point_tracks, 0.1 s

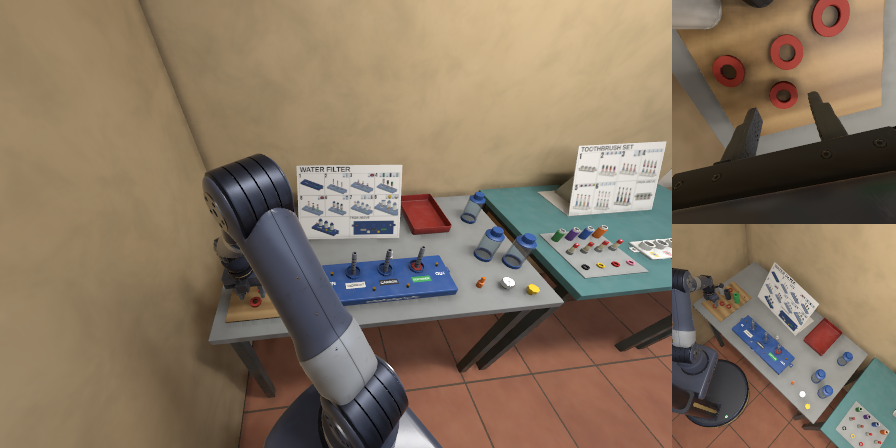R -264 222 771, 1 74 67, 99 -8 8, 54. Base. Camera 731, 0 -74 -67
0: (241.5, 270.1, 0.691)
1: (239.5, 294.6, 0.768)
2: (263.4, 292.3, 0.774)
base: (0.000, 0.000, 0.000)

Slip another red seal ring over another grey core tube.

0: (241.8, 271.7, 0.696)
1: (239.6, 295.8, 0.773)
2: (263.3, 293.6, 0.779)
